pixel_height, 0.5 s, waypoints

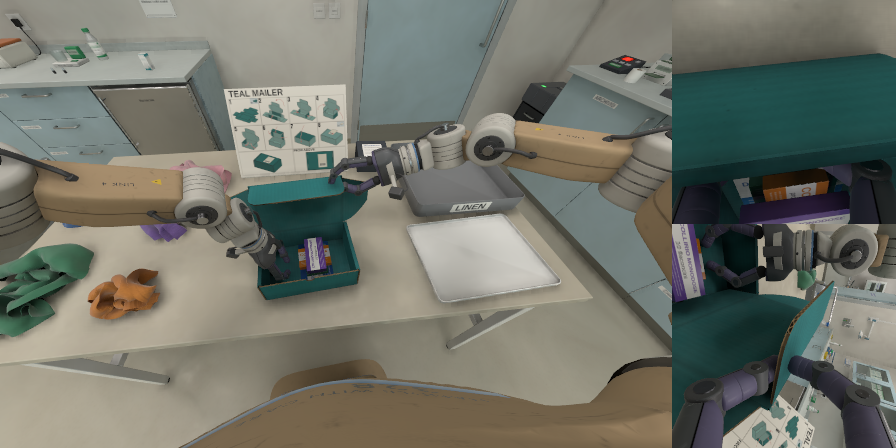R -2 329 392, -92 39 1, -39 -92 -9, 1, tips 0 -7 142, 0 10 144. L -135 539 302, 26 96 14, -16 -10 98, 19, tips 0 18 146, 0 -18 147. Base. Head -10 50. Camera 560, 0 77 64, 100 0 0

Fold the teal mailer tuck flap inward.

R335179240474511499499t500501499i500497499 L285264021500500500501i500500500 B500500500
